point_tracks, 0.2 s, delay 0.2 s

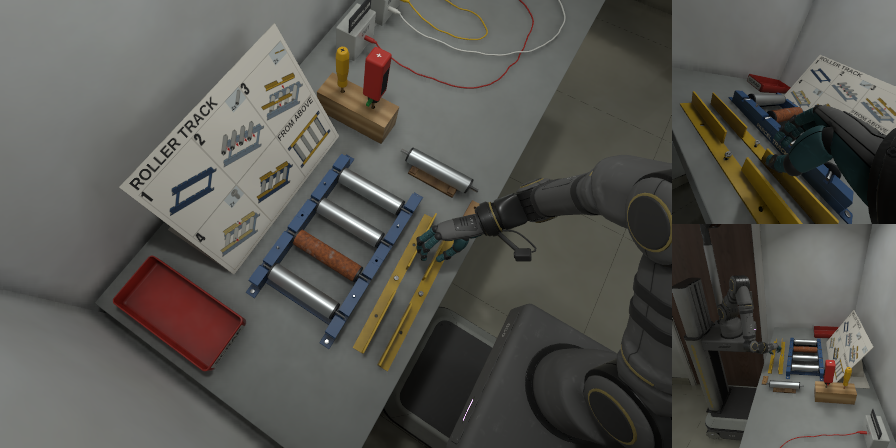R 194 64 758, -31 64 71, -95 -24 -20, 22, tips 13 22 104, 20 57 105, 5 57 105. Base. Camera 813, 0 -35 -94
0: (464.4, 215.6, 0.673)
1: (441.0, 257.0, 0.762)
2: (422.2, 252.4, 0.754)
3: (0.013, 0.022, 0.104)
4: (0.020, 0.057, 0.105)
5: (0.005, 0.057, 0.105)
base: (0.000, 0.000, 0.000)

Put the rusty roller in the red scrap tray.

0: (464.6, 213.0, 0.665)
1: (440.9, 254.1, 0.756)
2: (421.9, 250.0, 0.747)
